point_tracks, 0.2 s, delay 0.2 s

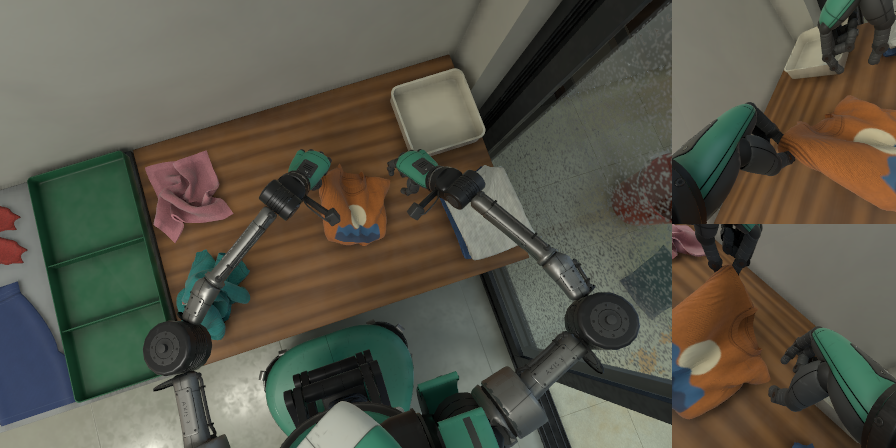R 148 -103 1082, -18 22 96, -56 -82 8, 23, tips 15 20 124, 15 71 125, 6 44 74, -10 41 66, -22 39 59. L -38 -106 1056, 3 12 99, -46 88 -10, 0, tips 15 -36 125, 17 -51 125, 7 -45 63, -10 -43 56, -22 -42 51. Base. Camera 1164, 0 -17 -99
0: (414.1, 162.4, 0.967)
1: (402.0, 187.0, 1.081)
2: (391.8, 172.5, 1.084)
3: (0.015, 0.020, 0.124)
4: (0.015, 0.071, 0.125)
5: (0.006, 0.044, 0.074)
6: (-0.010, 0.041, 0.066)
7: (-0.022, 0.039, 0.059)
10: (315.1, 164.3, 0.937)
11: (316.8, 181.1, 1.055)
12: (320.8, 173.6, 1.057)
13: (0.015, -0.036, 0.125)
14: (0.017, -0.051, 0.125)
15: (0.007, -0.045, 0.063)
16: (-0.010, -0.043, 0.056)
17: (-0.022, -0.042, 0.051)
base: (0.000, 0.000, 0.000)

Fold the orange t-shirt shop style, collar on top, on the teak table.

0: (392.3, 164.8, 1.018)
1: (390.3, 186.0, 1.133)
2: (379.8, 172.9, 1.138)
3: (0.015, 0.021, 0.124)
4: (0.015, 0.072, 0.125)
5: (0.006, 0.044, 0.075)
6: (-0.010, 0.040, 0.066)
7: (-0.021, 0.039, 0.059)
10: (315.0, 164.3, 0.937)
11: (316.8, 181.1, 1.055)
12: (320.8, 173.5, 1.057)
13: (0.017, -0.056, 0.117)
14: (0.021, -0.032, 0.117)
16: (-0.011, -0.043, 0.056)
17: (-0.021, -0.041, 0.051)
